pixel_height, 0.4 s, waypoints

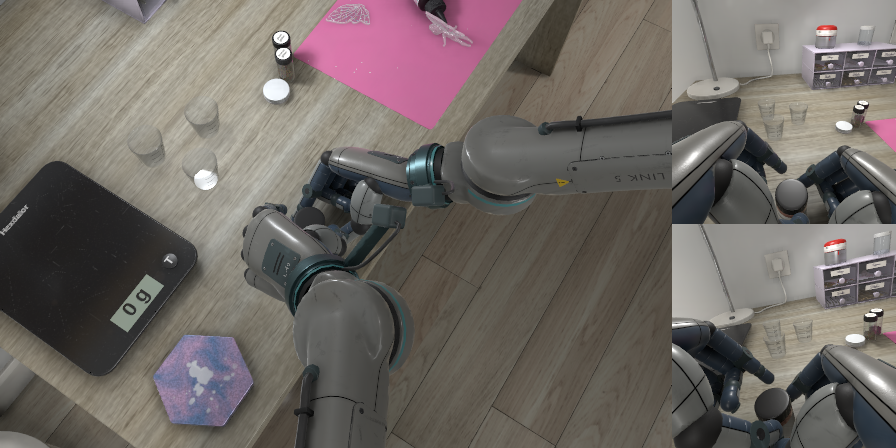R -45 726 317, -60 65 -46, -62 -2 79, 11, tips 15 23 122, 15 65 123, 7 33 70, -8 28 64, -17 31 56. L -47 697 308, 23 81 54, 92 1 -40, 24, tips 15 -19 121, 15 -80 123, 6 -36 87, -8 -31 78, -18 -32 70. Camera 745, -2 92 40, 100 2 0

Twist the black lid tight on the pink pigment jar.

R310224019500500500489t506535486i506468488m500500500r500501499l500500502 L308222046501467503486t501489499i501514498m500501497r500500497l500500498
